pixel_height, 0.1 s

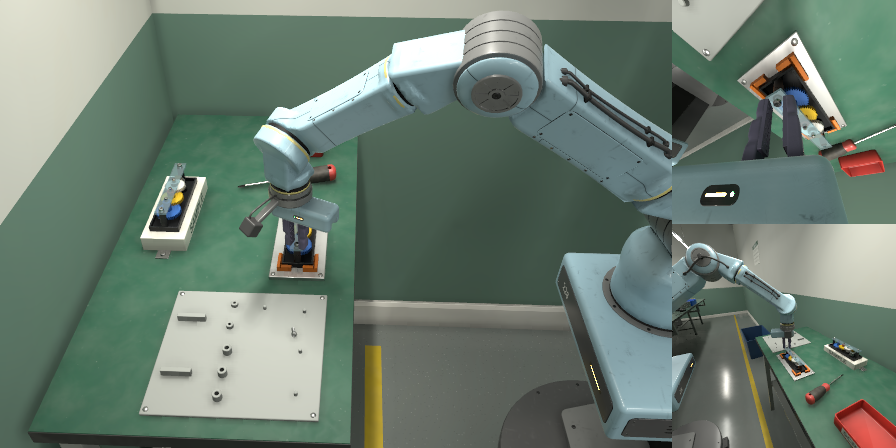R -72 679 766, -1 100 0, -90 0 44, 14. Base. Camera 741, 0 65 76, 100 0 0

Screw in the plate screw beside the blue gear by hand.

R292239061500444500500
